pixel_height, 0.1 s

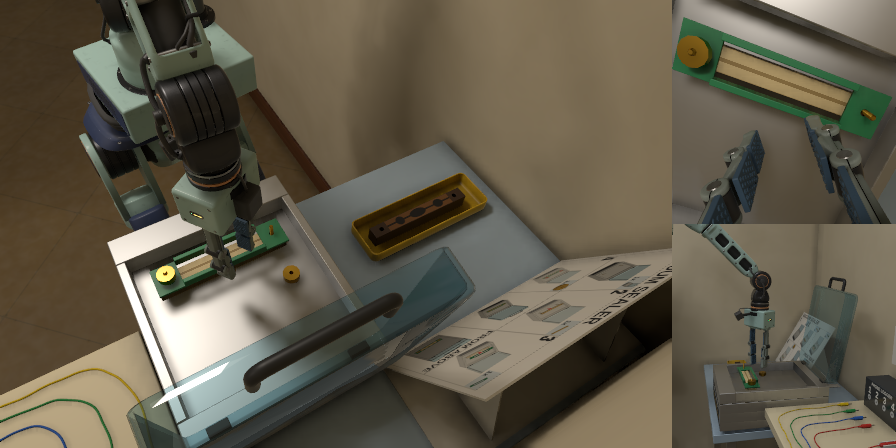R -123 618 388, 0 100 1, 41 -1 91, 42. Base. Camera 805, 3 81 58, 100 -4 0

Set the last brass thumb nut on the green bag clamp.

R244251187500447500500 B500500500
